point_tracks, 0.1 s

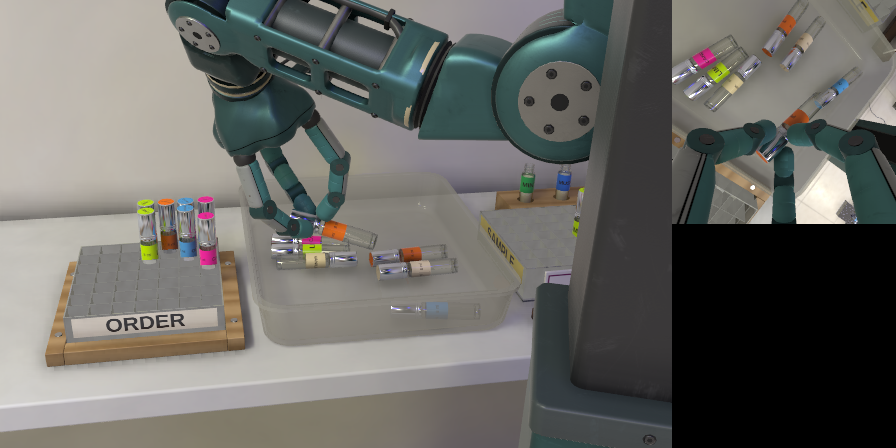R -23 -11 778, 39 79 47, 38 33 -87, 14, tips 0 -17 152, 11 6 149, -15 9 152. Base. Camera 427, 1 -90 -43
0: (256.3, 106.0, 0.721)
1: (304.7, 206.4, 0.793)
2: (317.1, 217.6, 0.763)
3: (0.000, -0.017, 0.152)
4: (0.011, 0.006, 0.149)
5: (-0.015, 0.009, 0.152)
base: (0.000, 0.000, 0.000)

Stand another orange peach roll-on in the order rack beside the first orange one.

0: (245.4, 95.4, 0.710)
1: (287.8, 200.5, 0.781)
2: (292.7, 209.5, 0.764)
3: (0.000, -0.013, 0.150)
4: (0.011, 0.006, 0.150)
5: (-0.010, 0.004, 0.149)
